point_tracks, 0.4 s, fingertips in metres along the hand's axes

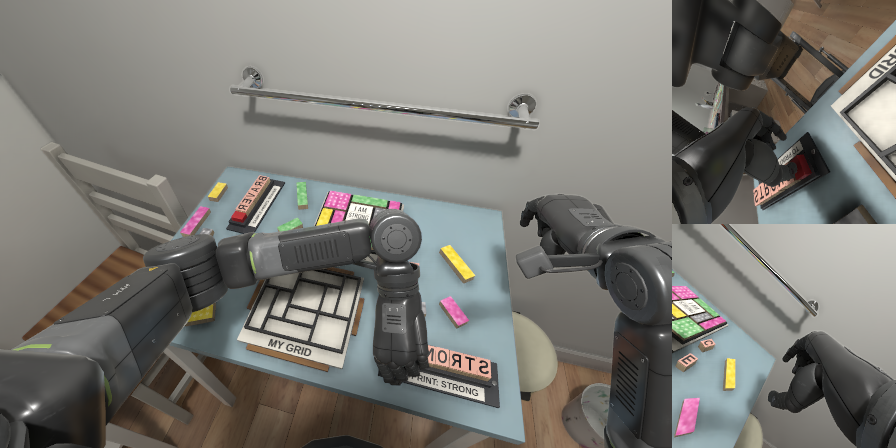R 301 26 500, 8 38 92, 7 -93 37, 34, tips 14 13 124, 15 80 125, 7 44 74, -10 40 66, -21 39 60. L 105 224 527, 32 68 66, 25 -73 63, 24, tips 13 -20 124, 15 -74 126, 7 -43 74, -10 -41 66, -21 -39 59. Base. Camera 588, -2 -66 -75
0: (575.6, 207.0, 0.389)
1: (530.7, 256.1, 0.490)
2: (525.5, 223.5, 0.510)
3 thumb: (0.014, 0.013, 0.124)
4 index: (0.015, 0.080, 0.125)
5 middle: (0.007, 0.044, 0.074)
6 ring: (-0.010, 0.040, 0.066)
7 little: (-0.021, 0.039, 0.060)
10: (382.6, 325.1, 0.448)
11: (400.4, 346.3, 0.541)
12: (397.0, 373.1, 0.513)
13 thumb: (0.013, -0.020, 0.124)
14 index: (0.015, -0.074, 0.126)
15 middle: (0.007, -0.043, 0.074)
16 ring: (-0.010, -0.041, 0.066)
17 little: (-0.021, -0.039, 0.059)
base: (0.000, 0.000, 0.000)

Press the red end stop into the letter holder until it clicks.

0: (575.5, 207.2, 0.389)
1: (530.5, 256.3, 0.489)
2: (525.3, 223.9, 0.509)
10: (381.0, 330.9, 0.461)
11: (398.5, 350.9, 0.554)
12: (395.1, 377.4, 0.526)
13 thumb: (0.016, -0.019, 0.125)
14 index: (0.016, -0.075, 0.125)
15 middle: (0.006, -0.044, 0.073)
16 ring: (-0.010, -0.041, 0.065)
